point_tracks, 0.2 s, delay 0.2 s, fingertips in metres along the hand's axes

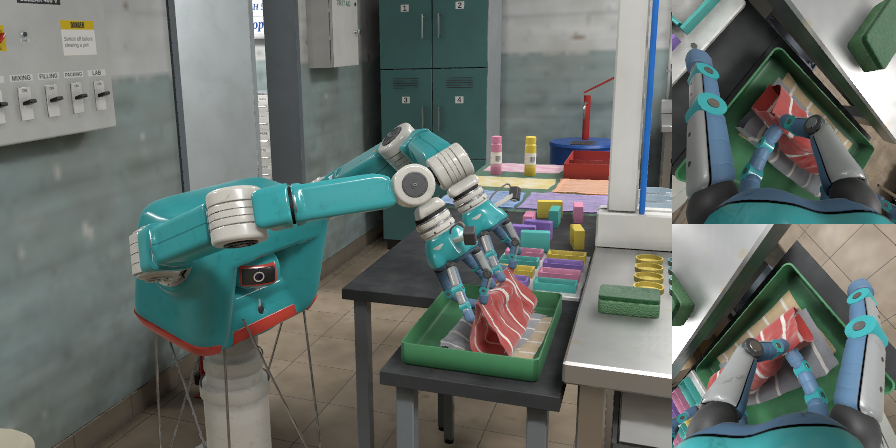R 233 122 1169, 52 86 0, -76 46 46, 0, tips 0 -2 121, 79 0 120, 0 11 121, -79 0 120. L 323 76 1351, 52 85 -1, 75 -46 -47, 1, tips 0 2 122, 85 0 117, 0 -12 121, -79 0 121. Base. Camera 509, -3 -97 -24
0: (441.2, 234.9, 1.169)
1: (485.2, 296.0, 1.164)
2: (474.6, 301.2, 1.174)
3 thumb: (0.000, -0.002, 0.121)
4 index: (0.079, 0.000, 0.120)
5 middle: (0.000, 0.011, 0.121)
6 ring: (-0.079, 0.000, 0.120)
10: (475.3, 208.5, 1.352)
11: (513.8, 261.2, 1.346)
12: (504.2, 266.1, 1.356)
13 thumb: (0.000, 0.002, 0.122)
14 index: (0.085, 0.000, 0.117)
15 middle: (0.000, -0.012, 0.121)
16 ring: (-0.079, 0.000, 0.121)
base: (0.000, 0.000, 0.000)

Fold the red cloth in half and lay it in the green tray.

0: (435.6, 240.6, 1.175)
1: (474.4, 304.3, 1.175)
2: (463.5, 308.4, 1.184)
3 thumb: (0.000, 0.000, 0.120)
4 index: (0.080, 0.000, 0.120)
5 middle: (0.000, 0.009, 0.120)
10: (470.6, 213.1, 1.358)
11: (503.8, 268.4, 1.357)
12: (494.2, 272.1, 1.367)
13 thumb: (0.000, 0.000, 0.120)
14 index: (0.087, 0.000, 0.116)
15 middle: (0.000, -0.008, 0.119)
16 ring: (-0.079, 0.000, 0.120)
